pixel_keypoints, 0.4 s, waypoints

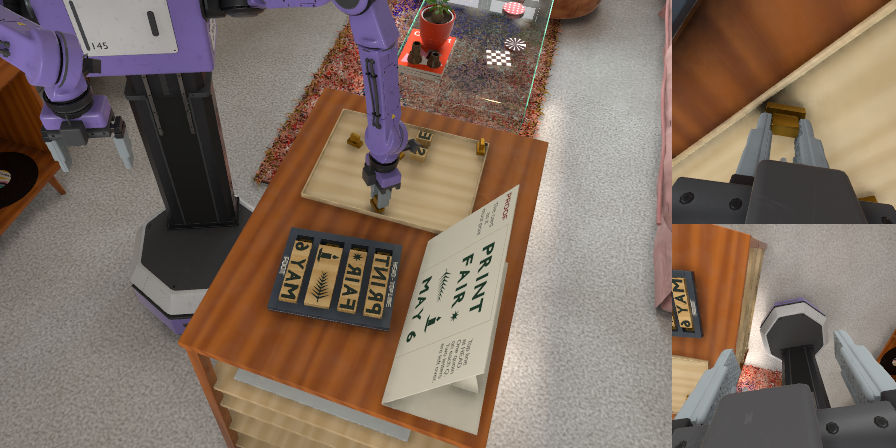R -408 -109 1017, -1 61 79, -100 6 -6, 94. L 108 -64 1462, -1 61 80, -41 -73 55, 25. Base. Camera 1156, 1 -61 -79

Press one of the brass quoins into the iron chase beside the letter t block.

L547397479542445475546453484 B500500500
